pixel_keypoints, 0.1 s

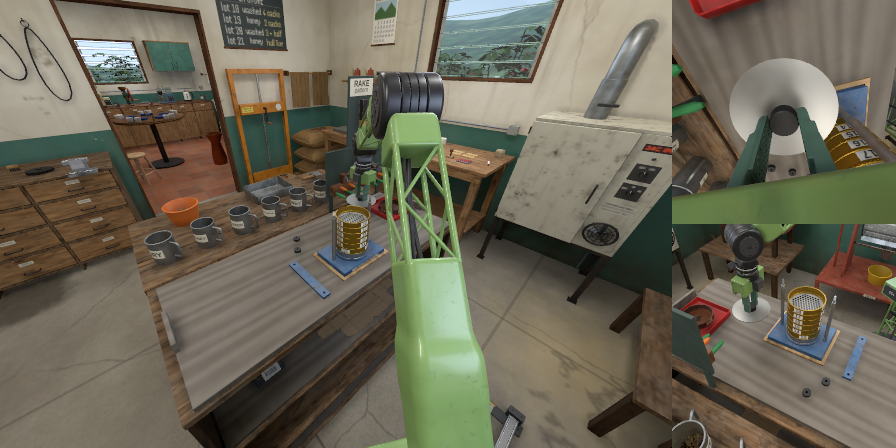R 114 -114 1084, 0 84 55, 65 41 -64, 33. Base. Head -10 33. Camera 681, 0 -84 -54

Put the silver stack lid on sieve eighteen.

R521413458518452451521454470 B500500500
